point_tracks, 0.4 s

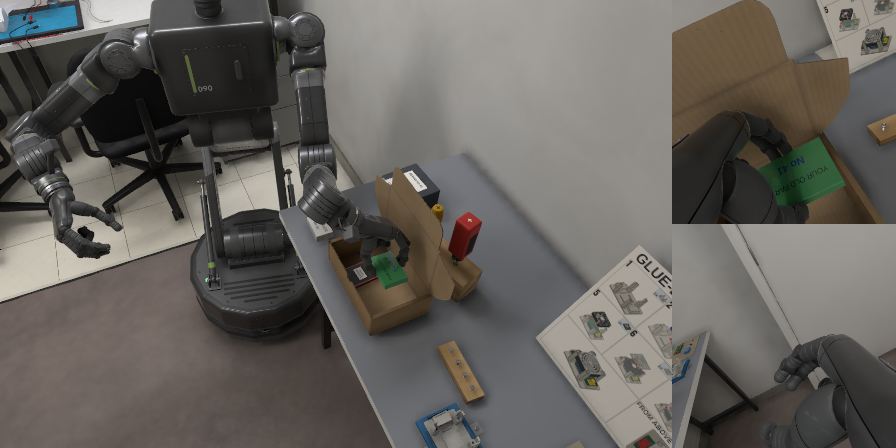R -466 27 1041, 86 42 28, -17 76 -63, 40, tips 15 19 124, 24 74 125, 6 74 125, -10 40 66, -21 39 60. L 108 87 1088, 18 81 55, -93 33 -18, 49, tips 15 -15 124, 23 -79 125, 6 -79 125, -10 -43 55, -22 -42 50. Base. Camera 1033, 1 -65 -76
0: (48.5, 211.4, 1.007)
1: (114.6, 225.2, 1.060)
2: (101.5, 247.9, 1.022)
3: (0.015, 0.019, 0.124)
4: (0.024, 0.074, 0.125)
5: (0.006, 0.074, 0.125)
6: (-0.010, 0.040, 0.066)
7: (-0.021, 0.039, 0.060)
10: (378.0, 217.7, 1.022)
11: (370.8, 269.1, 1.082)
12: (399.9, 258.1, 1.095)
13: (0.015, -0.015, 0.124)
14: (0.023, -0.079, 0.125)
15: (0.006, -0.079, 0.125)
16: (-0.010, -0.043, 0.055)
17: (-0.022, -0.042, 0.050)
base: (0.000, 0.000, 0.000)

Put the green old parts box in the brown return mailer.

0: (48.4, 211.6, 1.008)
1: (114.5, 225.3, 1.060)
2: (101.4, 248.0, 1.022)
4: (0.024, 0.075, 0.125)
10: (380.3, 244.6, 1.086)
11: (372.8, 287.7, 1.155)
12: (393.9, 279.1, 1.168)
13: (0.015, -0.030, 0.122)
14: (0.023, -0.072, 0.125)
15: (0.006, -0.072, 0.124)
16: (-0.010, -0.044, 0.055)
17: (-0.021, -0.042, 0.050)
